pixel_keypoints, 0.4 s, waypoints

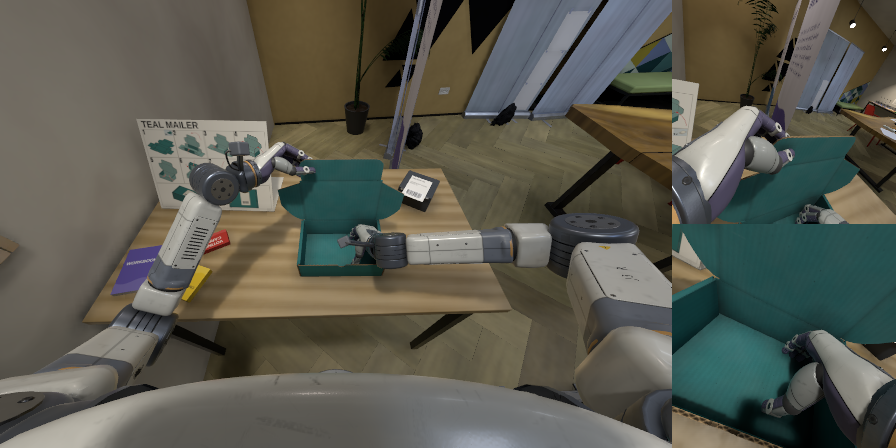R 57 79 705, -26 56 78, 1 -81 59, 80, tips 18 -2 124, 21 93 126, 4 94 124, -11 94 121, -28 96 106. L -64 -141 561, 86 19 47, 2 91 -42, 0, tips 17 -40 124, 22 -53 126, 4 -51 124, -12 -49 121, -26 -48 109. Base. Head 0 52. Camera 1401, 0 -62 -79

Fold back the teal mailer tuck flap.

R532510524518561522516523515t497502500i500500500m500500500r499502501l500500500 L426405505475426519475414509t501479491i498516492m500504498r500500500l499500500 B500500500
